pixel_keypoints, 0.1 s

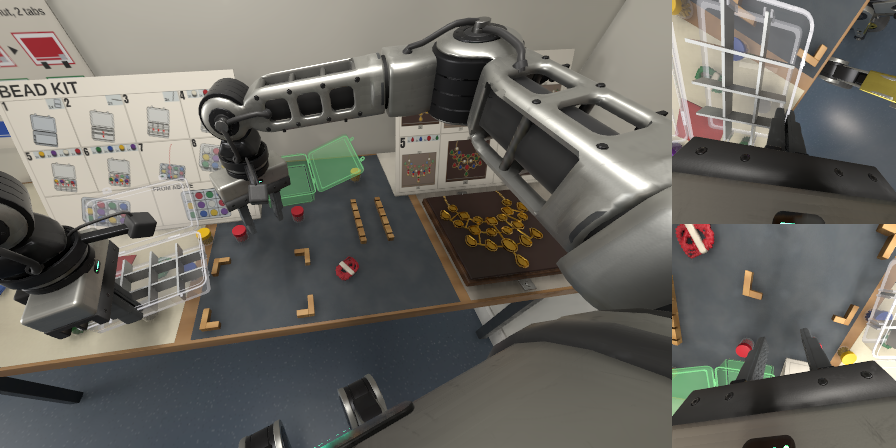R -136 -8 477, 0 66 75, -79 46 -40, 46. L -296 127 360, 0 66 75, 42 68 -60, 2. Base. Head -23 49. Camera 429, 0 -66 -75

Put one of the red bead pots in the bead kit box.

R390413507427478507395501507 L226564499295638504296621496 B500500500
